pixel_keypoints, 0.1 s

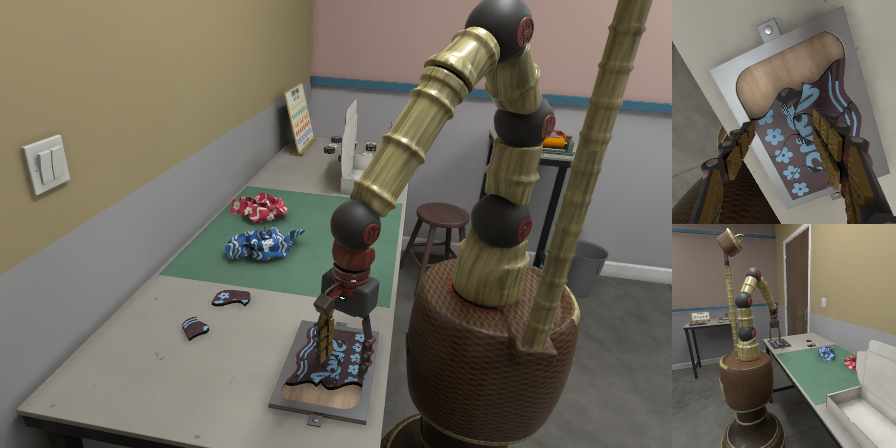R 14 251 868, -6 90 43, -85 -27 45, 70. Base. Camera 653, 5 -90 -43

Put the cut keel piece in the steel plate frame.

R497592526517688518465655523 B500500500
